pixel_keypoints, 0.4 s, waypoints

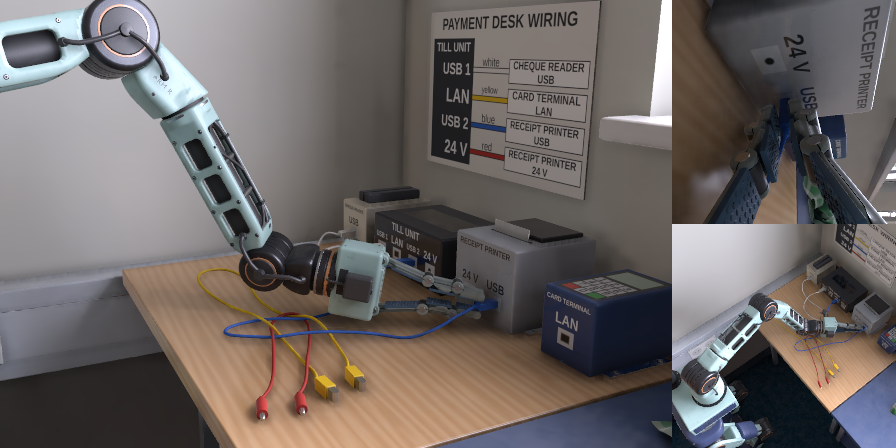R 177 105 968, 97 19 -12, 17 -97 -19, 10. Camera 372, 0 -97 -24

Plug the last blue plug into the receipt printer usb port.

R542586501624637501632587498
